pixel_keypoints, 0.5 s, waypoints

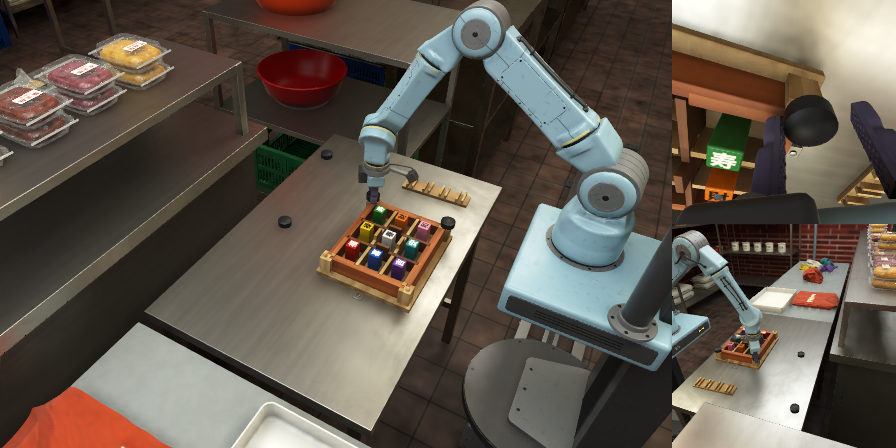R 98 -67 1395, -2 75 66, -2 -66 75, 46. Camera 938, 3 -75 -66

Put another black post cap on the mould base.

R535367496531438496530415496
